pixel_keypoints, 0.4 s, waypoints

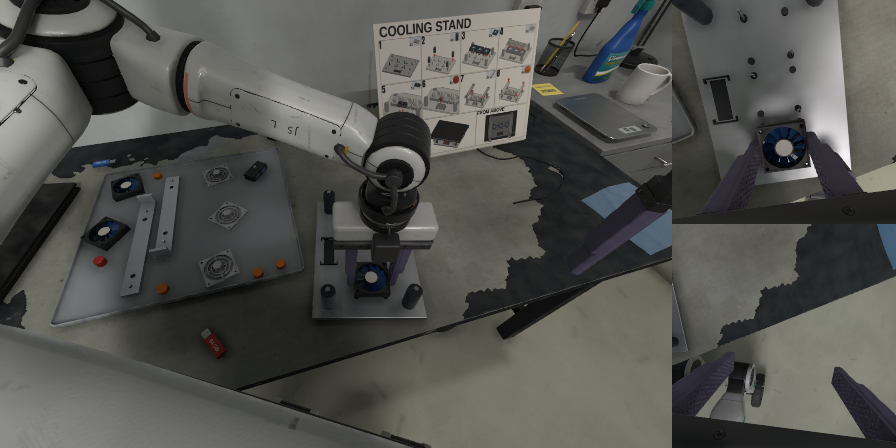R 366 60 337, 0 62 78, 97 20 -16, 128. L 60 90 482, 0 62 78, 100 0 1, 59. Base. Head 15 52. Camera 469, 0 -62 -78

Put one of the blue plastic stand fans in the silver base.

R891474501 L543520516561581512507580513 B499500500 E500500
